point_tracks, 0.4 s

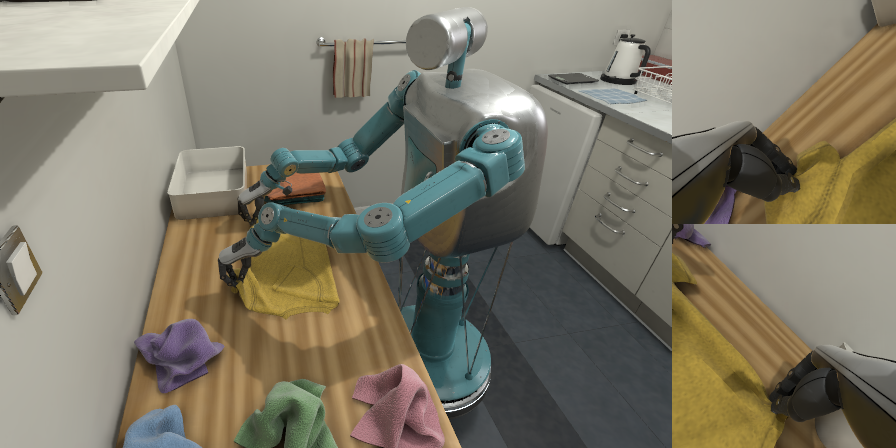R -270 -10 1332, -8 83 55, -98 5 -21, 0, tips 13 42 124, 21 48 125, 4 51 126. L -259 146 1079, -8 83 55, 98 -5 21, 0, tips 15 -37 125, 22 -50 126, 5 -49 125. Base. Camera 772, 0 -83 -56
0: (249.5, 186.8, 1.267)
1: (254.0, 219.6, 1.334)
2: (247.6, 219.9, 1.330)
3: (0.013, 0.042, 0.124)
4: (0.021, 0.048, 0.125)
5: (0.004, 0.051, 0.126)
10: (232.8, 241.8, 1.013)
11: (239.3, 278.8, 1.081)
12: (231.4, 279.4, 1.077)
13: (0.015, -0.037, 0.125)
14: (0.022, -0.050, 0.126)
15: (0.005, -0.049, 0.125)
base: (0.000, 0.000, 0.000)

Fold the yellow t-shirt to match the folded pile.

0: (256.3, 183.6, 1.265)
1: (256.9, 216.9, 1.331)
2: (250.6, 216.7, 1.325)
3: (0.021, 0.082, 0.100)
4: (0.018, 0.024, 0.111)
5: (0.005, 0.037, 0.118)
10: (246.7, 232.6, 1.005)
11: (247.8, 270.8, 1.071)
12: (239.9, 270.8, 1.066)
13: (0.021, -0.080, 0.101)
14: (0.017, -0.021, 0.109)
15: (0.005, -0.034, 0.117)
